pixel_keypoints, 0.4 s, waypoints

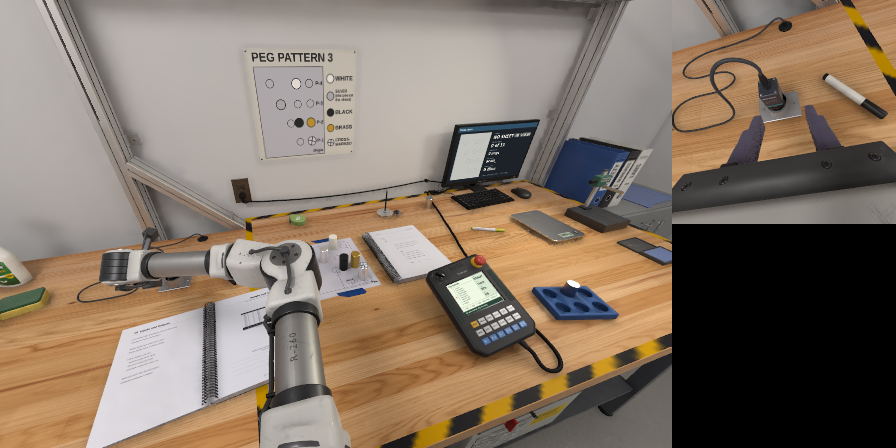R -479 132 735, -23 20 95, 96 -15 26, 52. Base. Head -18 32. Camera 1491, 0 -85 -53

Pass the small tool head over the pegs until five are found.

R311566501316572501345564501 B501508500
